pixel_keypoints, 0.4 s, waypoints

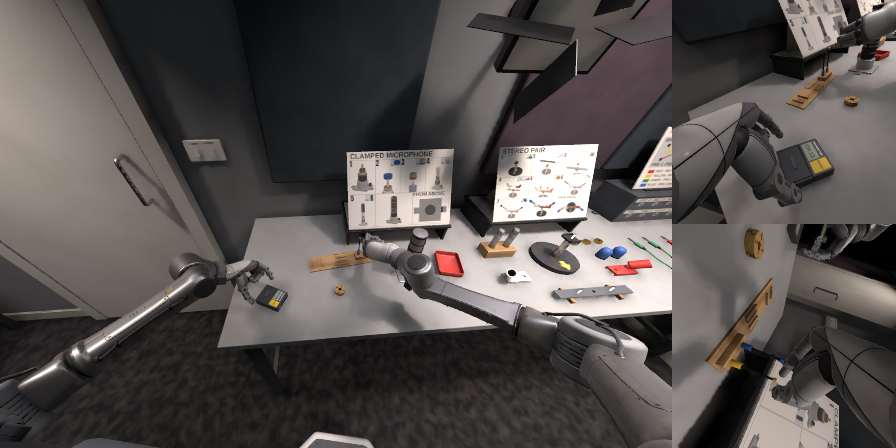R 138 62 819, 9 -36 93, -99 -7 7, 7, tips 16 34 135, 17 66 135, 6 47 81, -11 44 72. L -246 213 745, 39 79 48, -37 61 -70, 56, tips 11 -2 134, 16 -100 135, 7 -47 80, -11 -44 71. Base. Camera 708, 0 -75 -66

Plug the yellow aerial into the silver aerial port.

R535560535538535530528534531t500500500i500501500m500500500r500500499 L408565525421618520436586527t499501500i500500500m500500500r500500499 B500500500
